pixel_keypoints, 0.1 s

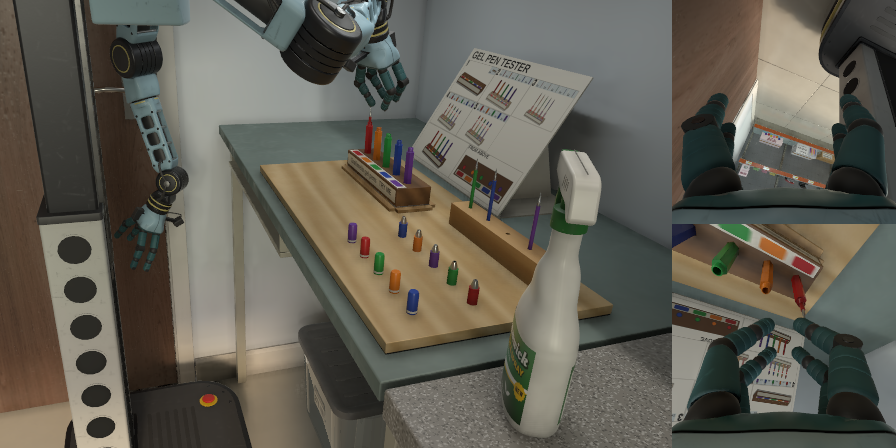R 99 -262 1194, 19 74 64, -71 -35 62, 18, tips 19 -17 131, 19 17 131, -19 17 131, -19 -17 131. L -530 68 1495, -54 80 25, 54 57 -62, 112, tips 19 66 131, 19 -66 131, -19 -66 131, -19 66 131. Base. Camera 1323, 5 -92 -40

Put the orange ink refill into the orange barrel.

R560229430576320431558312436t500500500i500500500r500500500 L318482499305560500289515500r500500500 B500500500
